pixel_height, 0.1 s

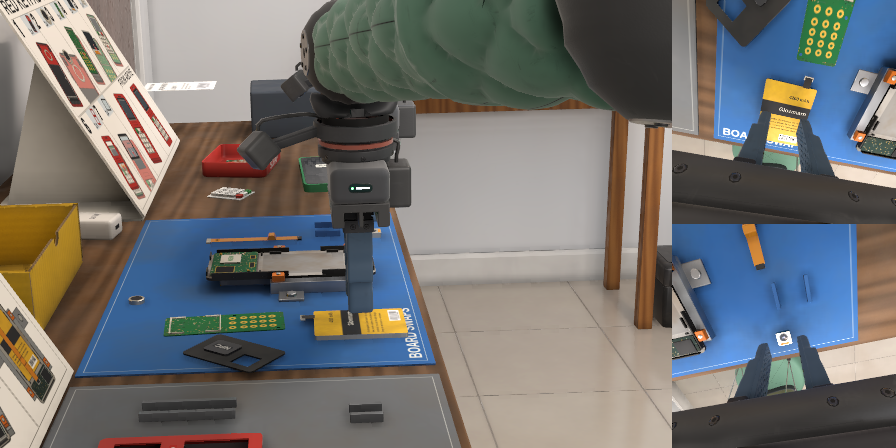R 34 329 1164, 0 100 0, -3 0 100, 31. L 13 330 898, 0 100 0, -4 0 100, 31. Camera 364, -1 29 96, 100 2 0

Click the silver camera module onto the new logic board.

R373204035500500500497 L358289033500500500536
